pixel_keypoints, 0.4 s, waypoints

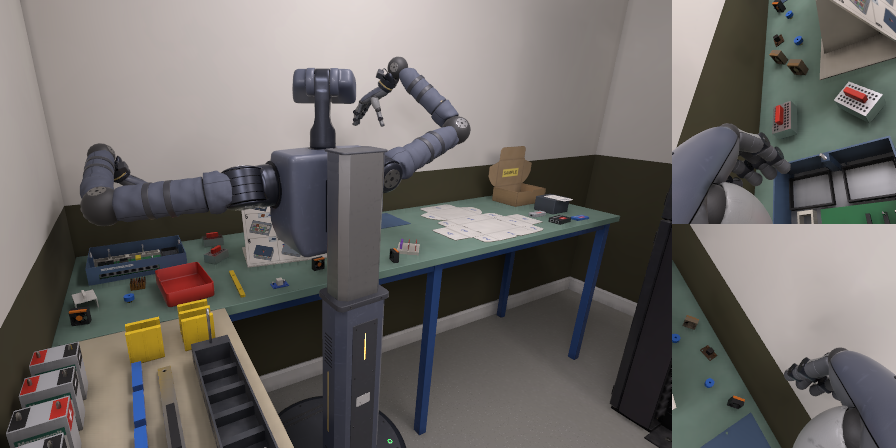R 124 -388 1484, -1 95 31, -84 -17 52, 96, tips 15 -12 123, 21 106 124, 4 106 125, -13 107 122, -28 104 102. L -627 -35 1278, -2 96 28, -65 20 -73, 61, tips 15 -10 124, 21 -85 125, 4 -88 125, -12 -89 122, -27 -88 109. Base. Camera 547, 1 -95 -31

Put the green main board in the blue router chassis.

R532299500545349500518347500 L313414470312472476322466467t500484500i500518500m500519500r500519500l500516500 B500500499
